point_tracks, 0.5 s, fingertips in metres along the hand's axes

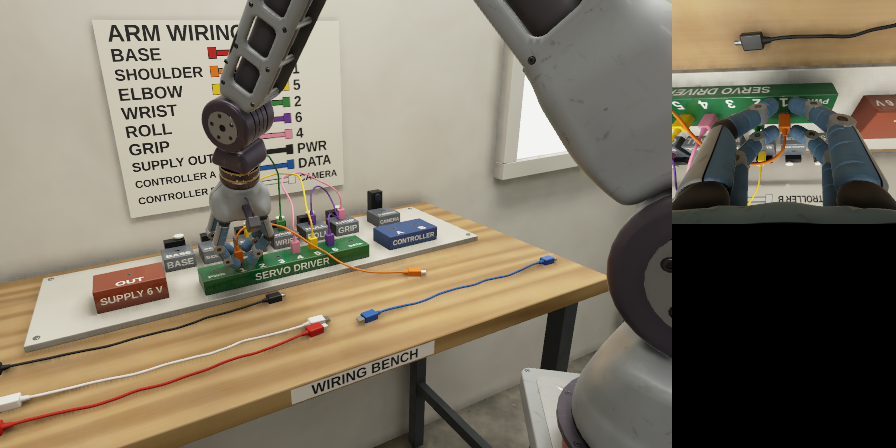R -165 49 784, -12 78 61, -90 18 -40, 10, tips 18 -13 147, 18 13 147, -18 14 147, -18 -14 147. Camera 376, -4 -94 -34
0: (238.9, 194.5, 0.710)
1: (248.1, 249.8, 0.789)
2: (231.3, 253.2, 0.778)
3 thumb: (0.018, -0.013, 0.147)
4 index: (0.018, 0.013, 0.147)
5 middle: (-0.018, 0.014, 0.147)
6 ring: (-0.018, -0.014, 0.147)

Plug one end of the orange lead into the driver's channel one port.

0: (238.3, 195.8, 0.713)
1: (246.6, 251.0, 0.791)
2: (231.7, 254.0, 0.781)
3 thumb: (0.018, -0.011, 0.147)
4 index: (0.018, 0.011, 0.147)
5 middle: (-0.018, 0.012, 0.147)
6 ring: (-0.018, -0.012, 0.147)
